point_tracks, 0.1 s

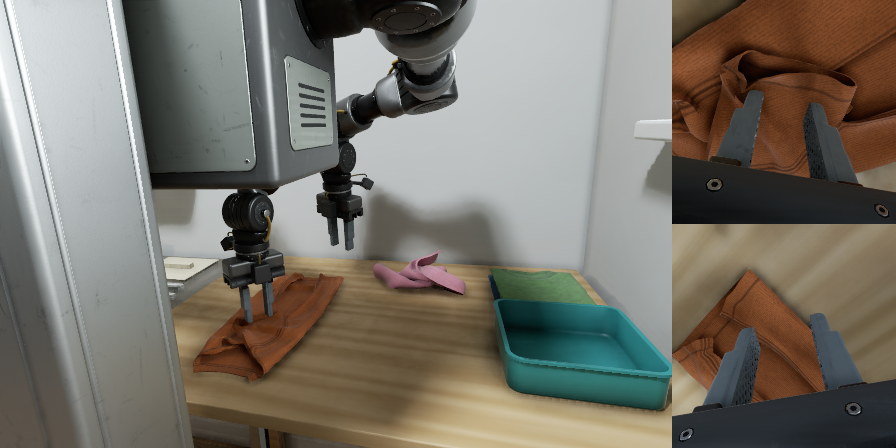R 14 45 941, 8 94 33, 70 19 -69, 40. L -157 179 779, 5 97 24, 83 -17 53, 33. Base. Camera 388, -5 -97 -24
0: (337.2, 194.1, 0.901)
1: (332.3, 238.8, 0.962)
2: (349.7, 244.3, 0.920)
10: (251.7, 255.1, 0.751)
11: (269.5, 307.7, 0.793)
12: (245.1, 315.3, 0.765)
base: (0.000, 0.000, 0.000)

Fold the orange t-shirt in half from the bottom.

10: (250.6, 254.5, 0.756)
11: (268.2, 306.8, 0.798)
12: (243.9, 314.2, 0.770)
